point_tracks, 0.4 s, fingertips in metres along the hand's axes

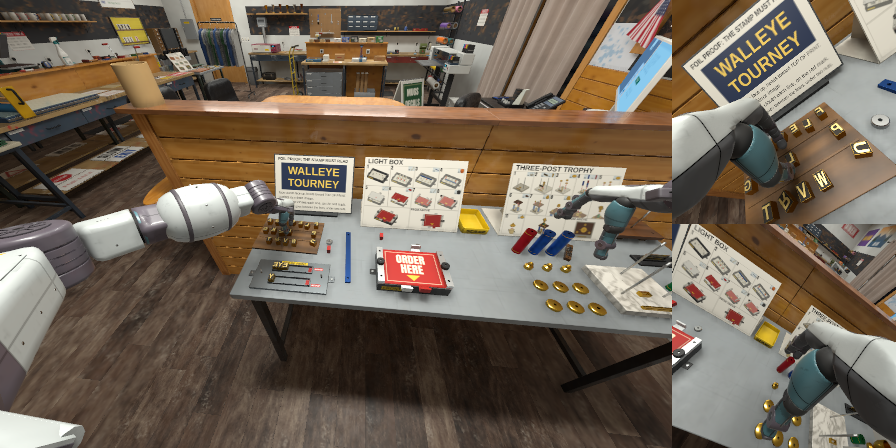R 625 18 571, 0 74 67, 12 -66 74, 119, tips 21 -14 152, 30 130 154, 6 130 155. L -199 9 932, 0 75 67, -18 65 -73, 15, tips 22 -33 153, 23 -83 155, 9 -54 92. Base. Head 7 42. Camera 688, 0 -74 -67
0: (620.2, 190.7, 0.491)
1: (600.5, 250.8, 0.520)
2: (563.0, 213.0, 0.622)
3 thumb: (0.021, -0.014, 0.152)
4 index: (0.030, 0.130, 0.154)
5 middle: (0.006, 0.130, 0.155)
10: (282.7, 201.7, 0.852)
11: (285.7, 227.9, 0.919)
12: (288.6, 222.3, 0.945)
13 thumb: (0.022, -0.033, 0.153)
14 index: (0.023, -0.083, 0.155)
15 middle: (0.009, -0.054, 0.092)
base: (0.000, 0.000, 0.000)
head: (0.123, 0.733)

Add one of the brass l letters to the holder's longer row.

0: (620.0, 190.8, 0.491)
1: (600.4, 250.9, 0.520)
2: (562.9, 213.1, 0.623)
10: (282.9, 202.3, 0.855)
11: (285.9, 228.4, 0.921)
12: (288.7, 222.8, 0.947)
14 index: (0.023, -0.082, 0.155)
